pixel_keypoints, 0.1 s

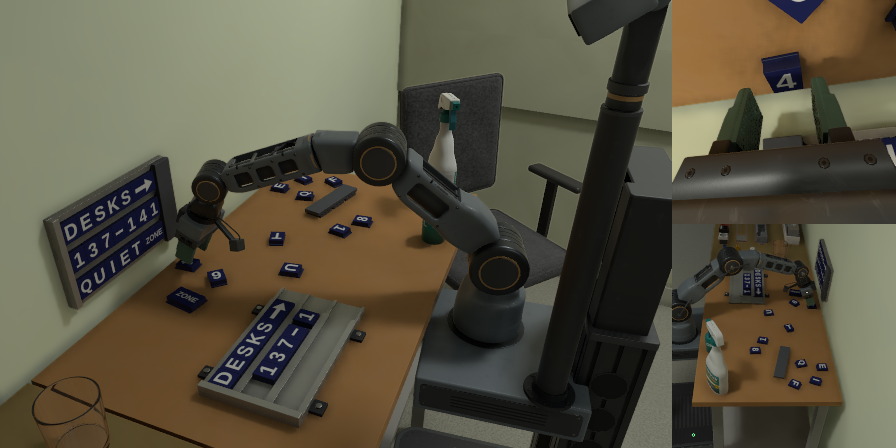R -314 54 1208, -37 73 57, -35 46 -82, 48. Base. Camera 690, 0 -87 -49

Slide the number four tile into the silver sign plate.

R369475500365525501348548501 B500500500
